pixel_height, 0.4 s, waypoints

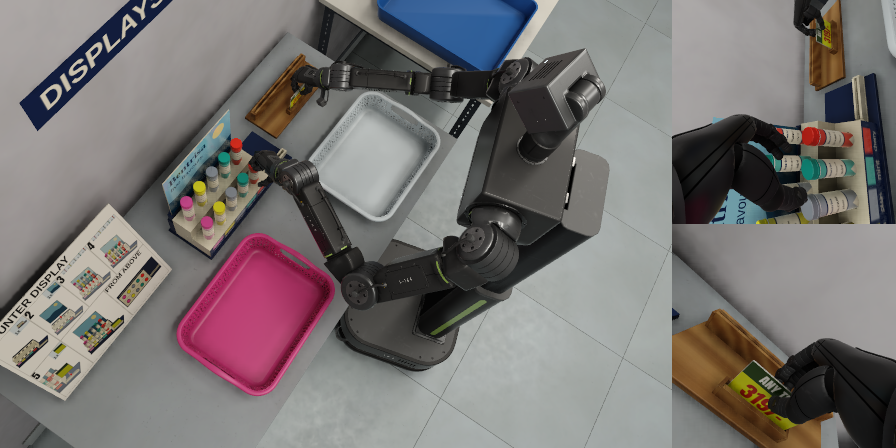R 106 1560 1033, -12 99 8, -83 -14 53, 6, tips 13 29 104, 20 47 105, 5 48 105, -9 34 56, -18 33 50. L -3 1415 673, -46 88 -10, 25 2 -97, 41, tips 12 -12 105, 20 -66 105, 5 -66 106, -8 -34 55, -18 -33 50. Base. Camera 1641, 13 93 36, 99 -14 0

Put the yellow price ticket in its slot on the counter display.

R298089082500500500494t500504500i499495500m500495500r500500500l501500500 L258173226500500500501t500501500i500500500m500500500r500500499l500500499 B500500500
